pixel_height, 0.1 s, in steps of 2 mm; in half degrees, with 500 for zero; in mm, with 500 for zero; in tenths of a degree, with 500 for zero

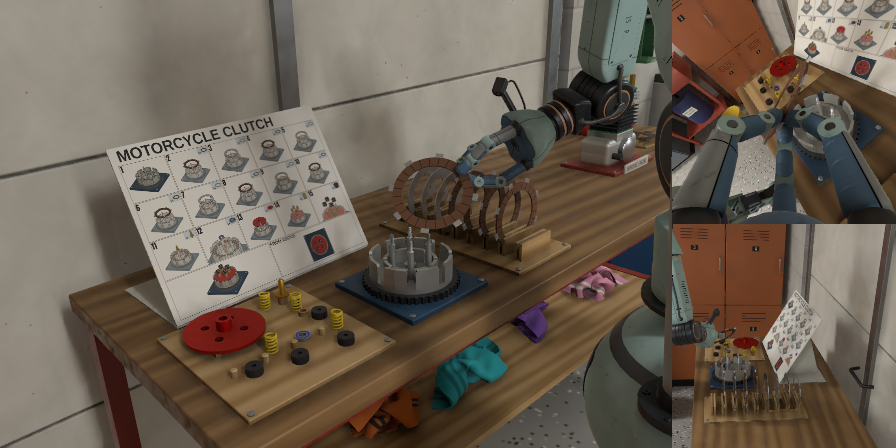R 184 289 923, -89 38 -25, 13 75 65, 0, tips 0 -10 146, 5 4 146, -6 4 145. Base. Camera 1334, -2 37 93, 100 6 0

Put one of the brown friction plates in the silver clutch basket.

R454180515474522506504t500515491i483489487m517490488
